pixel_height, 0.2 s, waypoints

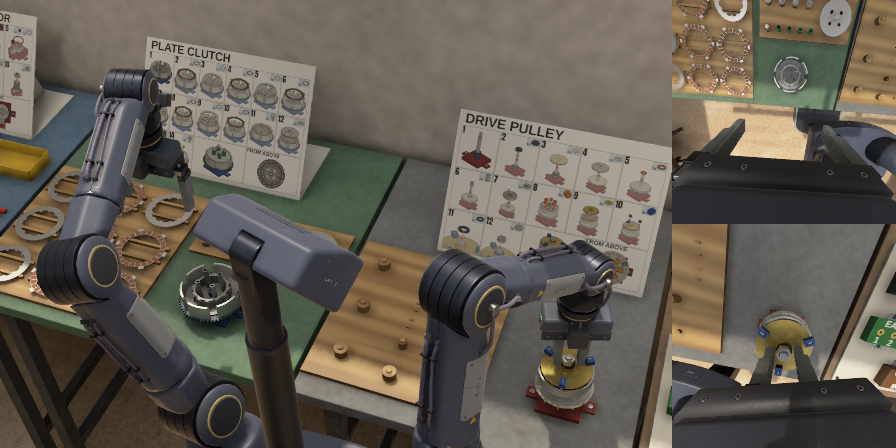R 320 1305 995, 0 100 0, 100 0 -6, 28. L -373 1076 1198, 0 100 0, 93 0 -37, 110. Base. Camera 1432, -4 70 72, 100 6 0

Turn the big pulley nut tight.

R568356127500445500500 L157195357500500500500 B500500500
